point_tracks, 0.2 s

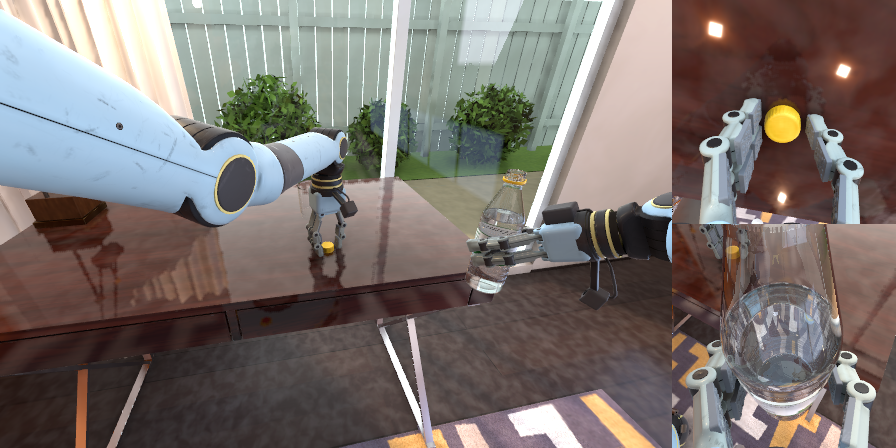R 259 36 511, -58 14 80, 73 -33 60, 60. L -19 51 678, 0 89 46, 90 -20 39, 39. Head 34 28. Camera 375, 0 -88 -47
0: (566.9, 236.3, 0.415)
1: (473.0, 252.3, 0.487)
2: (492.8, 235.5, 0.535)
10: (326.1, 197.3, 0.623)
11: (338.4, 242.2, 0.690)
12: (315.0, 248.2, 0.667)
head: (0.593, 0.490)

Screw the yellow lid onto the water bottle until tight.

0: (567.5, 235.8, 0.414)
1: (474.0, 251.5, 0.488)
2: (492.5, 235.7, 0.533)
10: (326.1, 197.0, 0.622)
11: (331.5, 243.7, 0.683)
12: (322.2, 246.1, 0.673)
head: (0.594, 0.491)
